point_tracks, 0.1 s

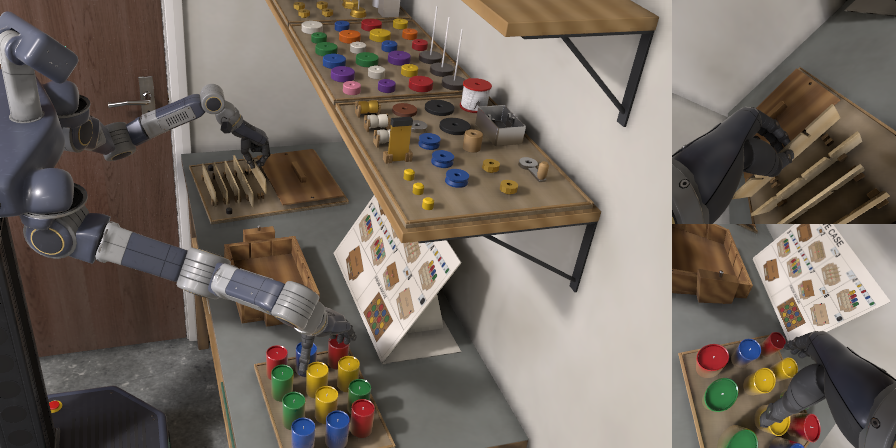R -33 258 1540, -5 83 56, 55 -45 71, 96, tips 15 -12 123, 21 106 124, 4 106 125, -13 107 122, -28 104 102. L -238 -175 2227, -5 82 56, -98 7 -20, 0, tips 17 -42 123, 21 -57 123, 5 -54 122, -10 -40 66, -22 -39 60. Base. Camera 2026, 5 -83 -56
0: (321.4, 304.9, 1.473)
1: (302.4, 366.9, 1.499)
2: (334.5, 334.5, 1.581)
3: (0.015, -0.012, 0.123)
4: (0.021, 0.106, 0.124)
5: (0.004, 0.106, 0.125)
6: (-0.013, 0.107, 0.122)
7: (-0.028, 0.104, 0.102)
10: (253.5, 126.6, 2.159)
11: (250.4, 163.5, 2.225)
12: (257.2, 163.1, 2.229)
13: (0.017, -0.042, 0.123)
14: (0.021, -0.057, 0.123)
15: (0.005, -0.054, 0.122)
16: (-0.010, -0.040, 0.066)
17: (-0.022, -0.039, 0.060)
base: (0.000, 0.000, 0.000)

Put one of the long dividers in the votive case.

0: (321.3, 304.9, 1.473)
1: (302.4, 366.9, 1.499)
2: (334.5, 334.5, 1.581)
10: (253.9, 119.0, 2.139)
11: (250.7, 156.5, 2.205)
12: (257.6, 156.1, 2.209)
13: (0.017, -0.056, 0.117)
14: (0.021, -0.049, 0.120)
15: (0.005, -0.049, 0.120)
17: (-0.021, -0.039, 0.060)
